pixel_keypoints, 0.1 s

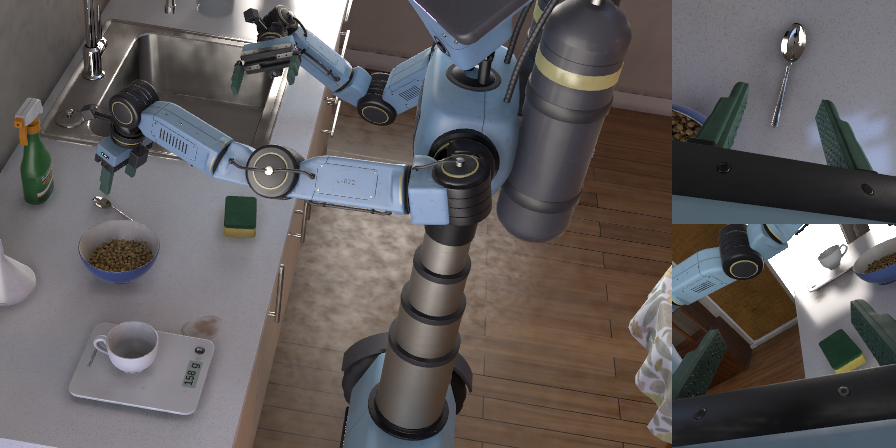R -150 -289 2053, -10 70 -71, -96 13 27, 110. L -429 -88 1976, -30 62 73, 55 -51 66, 60. Camera 1371, 10 -75 -65

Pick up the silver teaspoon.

R435238500 L293375503295424501273448506
